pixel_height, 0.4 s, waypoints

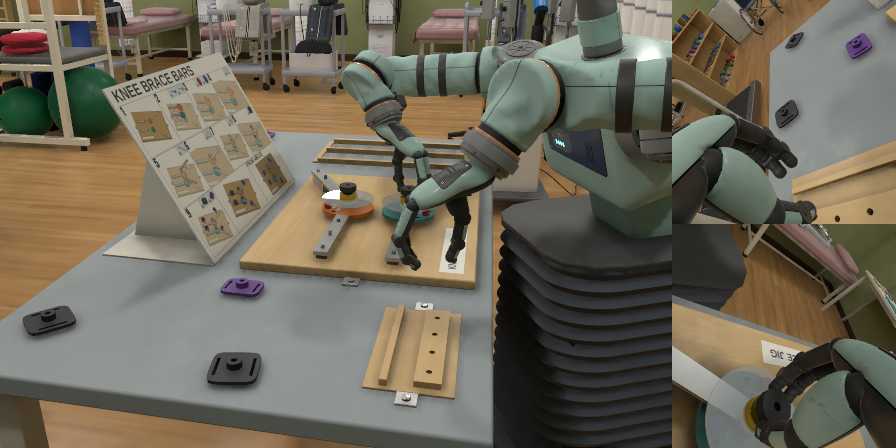R 121 363 1065, 0 100 1, 61 1 -79, 23, tips 12 22 104, 20 58 105, 5 58 105. L 106 308 671, 0 100 0, 98 0 20, 31, tips 13 -18 104, 20 -61 105, 5 -62 105. Base. Camera 432, 0 37 93, 100 1 0

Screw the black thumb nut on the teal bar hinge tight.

R408187070499588500485t503515496i499493498m500492498 L432254124500500500499t500499500i500501500m500500500 B500500500
